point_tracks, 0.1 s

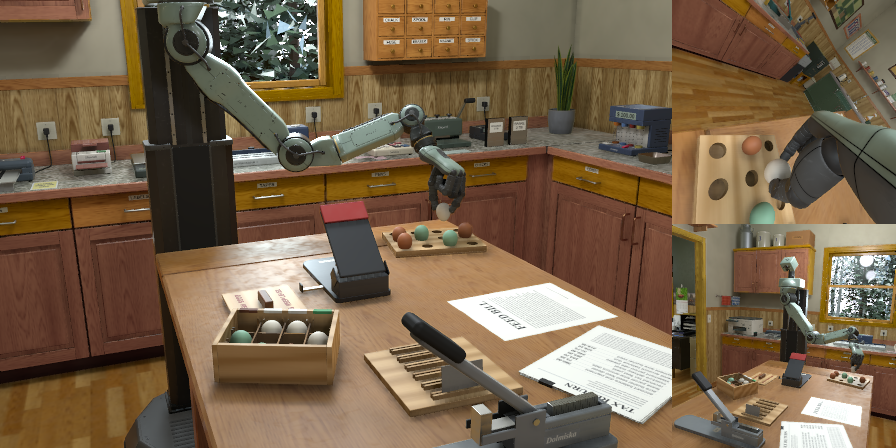R 301 -51 1837, -10 99 11, 79 15 -59, 17, tips 19 30 149, 20 80 150, 8 53 76, -14 51 68. Base. Camera 574, -2 -96 -27
0: (448.7, 161.4, 1.824)
1: (437.5, 203.7, 1.848)
2: (449.5, 205.4, 1.826)
3: (0.019, 0.030, 0.149)
4: (0.020, 0.080, 0.150)
5: (0.008, 0.053, 0.076)
6: (-0.014, 0.051, 0.068)
base: (0.000, 0.000, 0.000)

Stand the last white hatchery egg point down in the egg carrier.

0: (449.7, 153.2, 1.782)
1: (439.6, 196.8, 1.799)
2: (446.9, 197.9, 1.786)
3: (0.021, 0.050, 0.144)
4: (0.023, 0.060, 0.145)
5: (0.008, 0.054, 0.076)
